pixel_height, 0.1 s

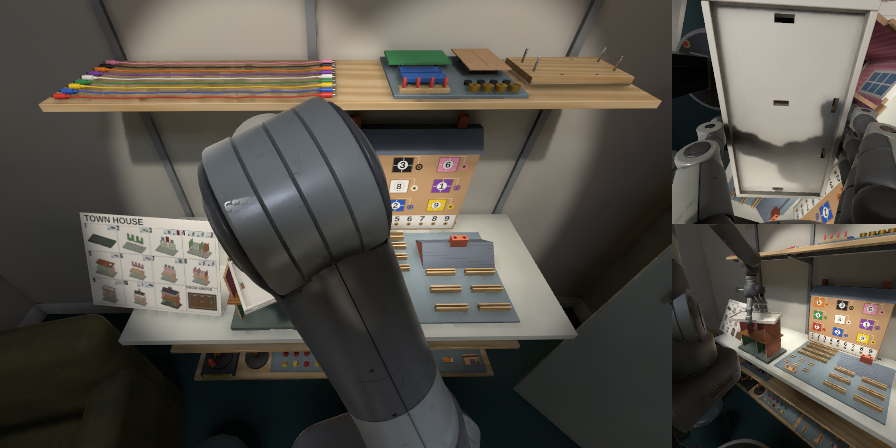R -114 615 487, 0 100 0, -45 0 89, 149, tips 0 -87 177, 30 85 179, 0 85 179, -30 85 179. Base. Camera 889, 0 70 72, 100 0 0

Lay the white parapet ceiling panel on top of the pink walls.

R289263276500534500485t500526506i500487503m500485504r500487503 B500500500
